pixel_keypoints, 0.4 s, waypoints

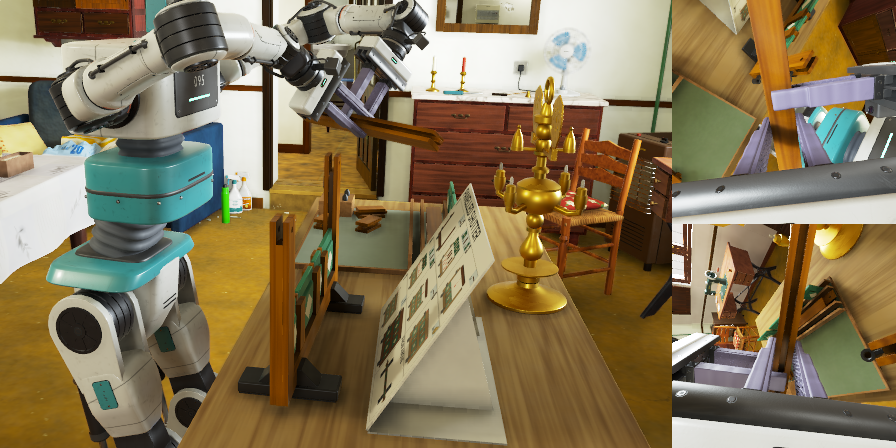R 54 -199 1422, 60 44 67, -48 87 -13, 25. L 31 -211 1455, -48 87 -13, -60 -44 -67, 35. Base. Camera 546, 3 -96 -29

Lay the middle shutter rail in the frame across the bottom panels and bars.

R489301500528343499523357501 L543270501505328497525356504 B500500500
